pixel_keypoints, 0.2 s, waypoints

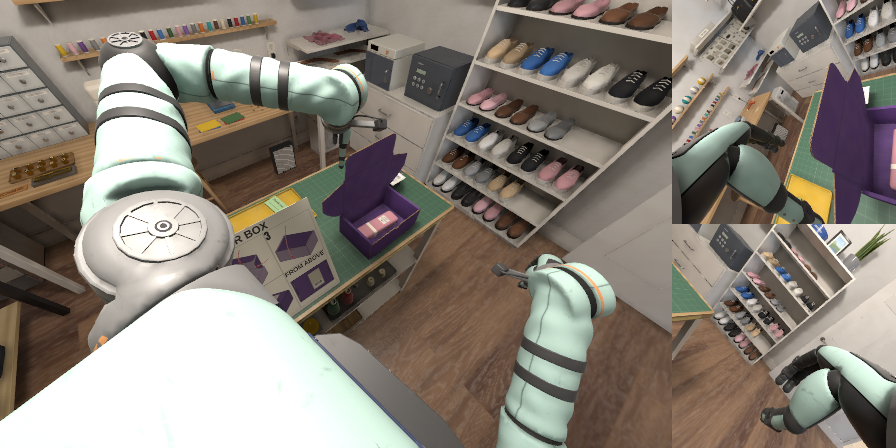R 422 117 525, 15 50 85, 72 -64 25, 30, tips 12 18 104, 18 60 105, 3 60 105. L 10 -180 590, -3 62 79, 5 79 -61, 81, tips 13 10 103, 18 -87 105, 4 -89 106. Base. Head 41 52. Camera 713, 0 -62 -79

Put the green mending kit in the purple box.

R725547500683592498696565502t500500500i500501501m500500500 L488334567487420560489384554t500500500i500499500m500500500 B500500500
